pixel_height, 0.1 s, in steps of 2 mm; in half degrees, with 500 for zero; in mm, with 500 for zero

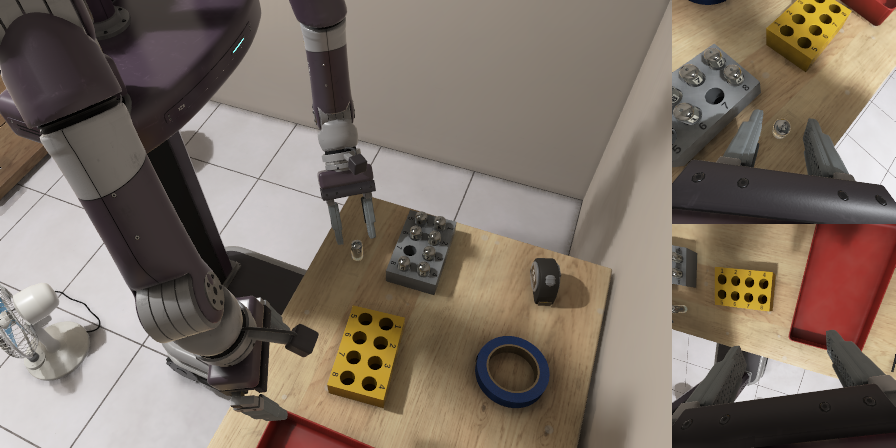R -121 659 282, 23 97 10, 0 11 -99, 94. L -21 828 612, 13 74 -66, -98 0 -19, 49. Camera 1697, -5 79 61, 100 7 0

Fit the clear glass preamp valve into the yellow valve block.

R274369519 L356240429500500500493
